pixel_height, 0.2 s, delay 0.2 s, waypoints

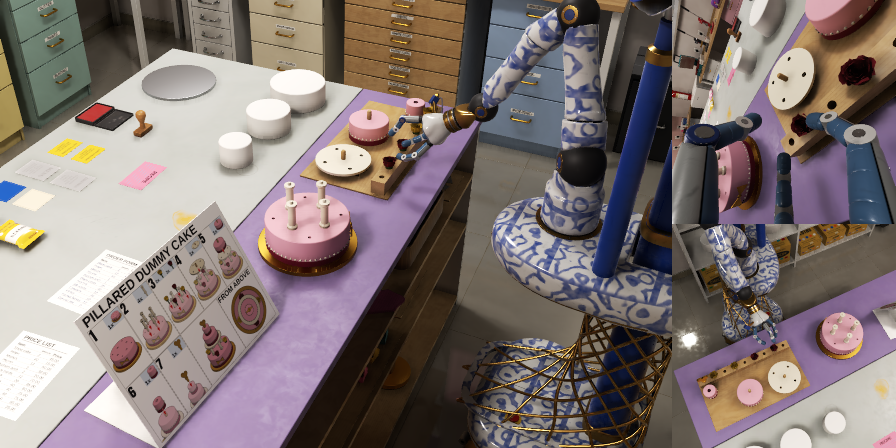R 178 1117 1834, -79 57 23, 55 82 -16, 58, tips 0 -37 147, 32 19 147, -32 18 147. Base. Camera 1245, 0 60 80, 100 0 0

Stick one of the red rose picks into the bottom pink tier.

R392147108500500500501t500500500i500500500m500500500 B500500500
